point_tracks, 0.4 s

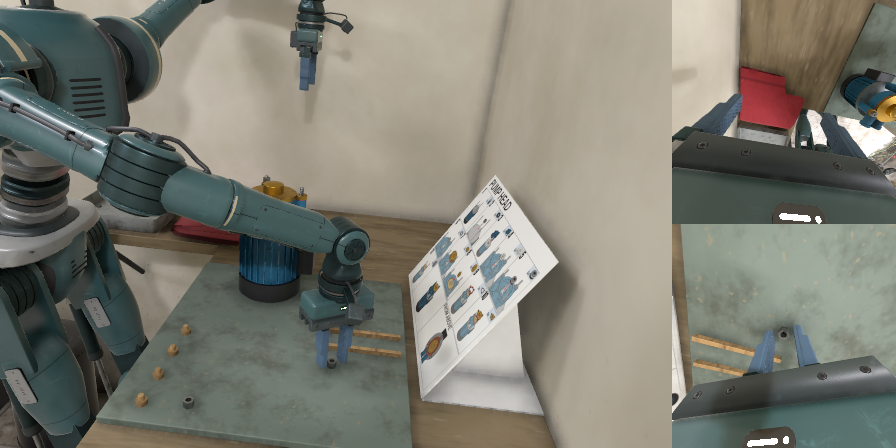R -6 218 848, -9 92 37, -88 10 -46, 27. L -69 -343 1244, -8 92 38, -8 37 -93, 110. Base. Camera 553, 8 -92 -38
0: (337.9, 291.5, 0.804)
1: (343.5, 352.2, 0.859)
2: (318.3, 358.4, 0.837)
10: (309.8, 28.2, 1.199)
11: (302.9, 84.3, 1.184)
12: (310.1, 78.1, 1.304)
base: (0.000, 0.000, 0.000)

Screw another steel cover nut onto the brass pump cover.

0: (337.6, 294.3, 0.806)
1: (343.5, 354.6, 0.861)
2: (318.3, 360.9, 0.839)
